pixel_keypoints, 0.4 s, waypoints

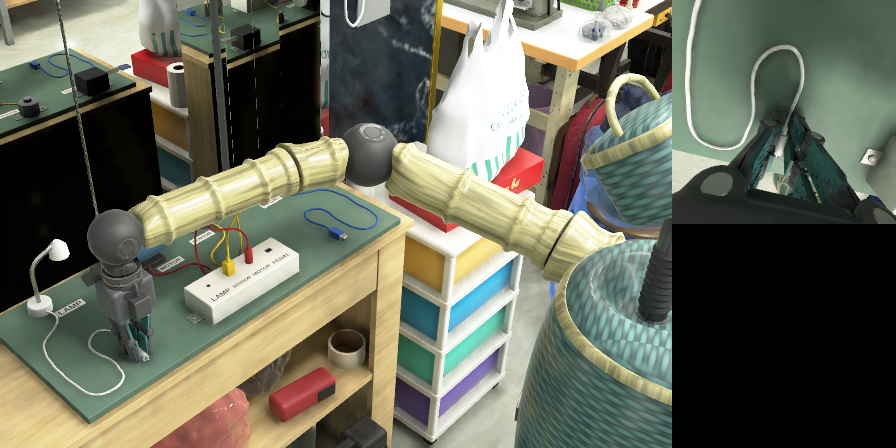R -347 209 1480, -1 82 58, 69 -41 59, 12. Base. Camera 1059, 1 -82 -58

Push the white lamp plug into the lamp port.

R292596497296678501305669497 B500500500
